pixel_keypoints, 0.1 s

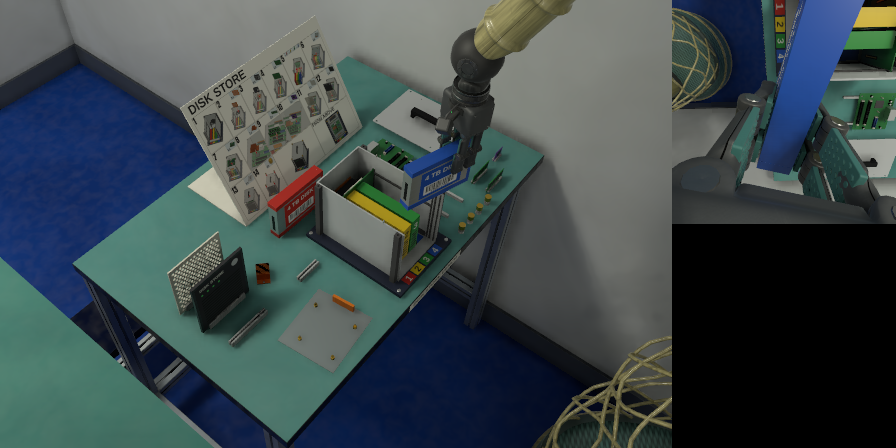R 228 -128 1294, -1 63 78, -54 -66 53, 26. Base. Camera 1187, 0 -64 -77

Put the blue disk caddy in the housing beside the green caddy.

R637334489629412494624401485 B500500500
